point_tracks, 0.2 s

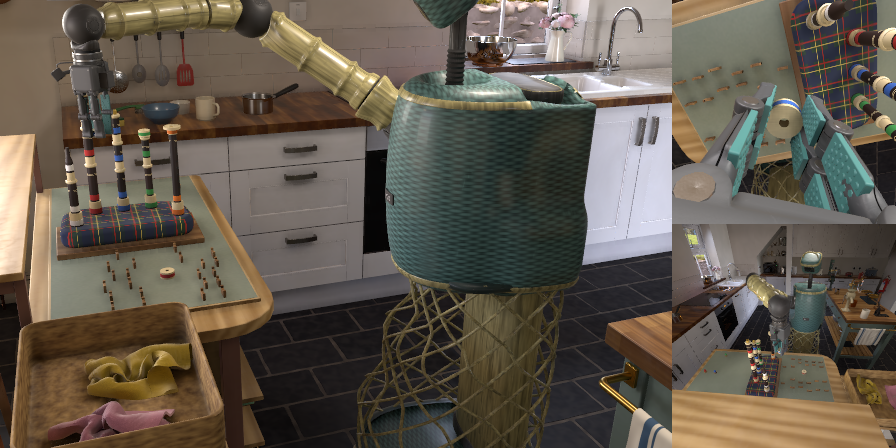R -548 -221 1663, 2 93 36, 19 -36 91, 26. Base. Camera 741, 1 -93 -36
0: (89.5, 74.4, 1.620)
1: (91.8, 129.3, 1.642)
2: (101.6, 124.6, 1.684)
base: (0.000, 0.000, 0.000)

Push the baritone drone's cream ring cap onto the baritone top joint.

0: (94.8, 53.6, 1.648)
1: (101.3, 106.6, 1.683)
2: (103.8, 104.6, 1.703)
